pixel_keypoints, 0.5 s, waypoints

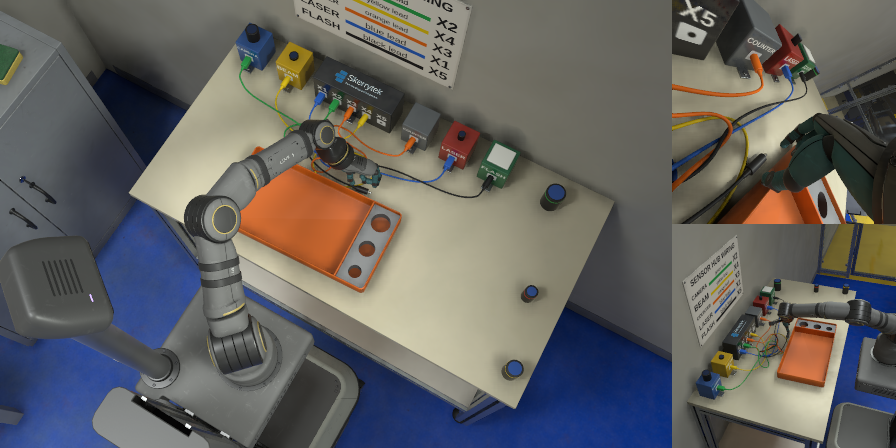R 66 -98 1700, 1 49 87, 99 13 -8, 26, tips 12 13 105, 12 66 105, 5 37 62. Base. Camera 1619, -3 -34 -94

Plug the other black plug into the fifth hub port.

R526407515515446515537444517t500500500i500500500m500500499 B500500500
